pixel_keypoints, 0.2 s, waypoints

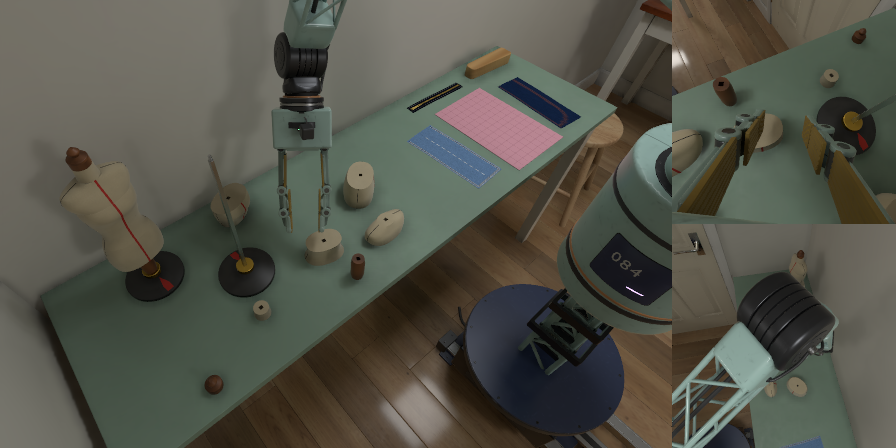R -68 -9 938, 0 95 32, -100 2 -5, 57. Camera 858, 0 -61 -80

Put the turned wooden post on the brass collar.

R489414492510492493475496492
